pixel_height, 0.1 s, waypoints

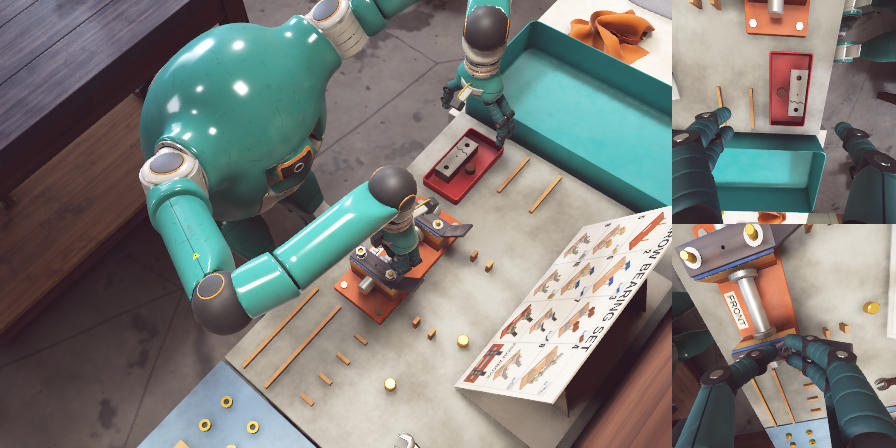R -6 1082 543, 0 100 1, 57 1 -82, 7, tips 0 -15 144, 12 9 146, -12 9 146. L 157 1034 806, 0 100 1, -74 -1 67, 115, tips 0 66 145, 12 -65 147, -12 -65 147. Base. Camera 1209, -9 86 49, 99 11 0

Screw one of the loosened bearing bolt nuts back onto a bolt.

R414237126500432499493t500508497i500494497m500494497 L474119175500500500501t500500500i500500500m500500500 B500500500
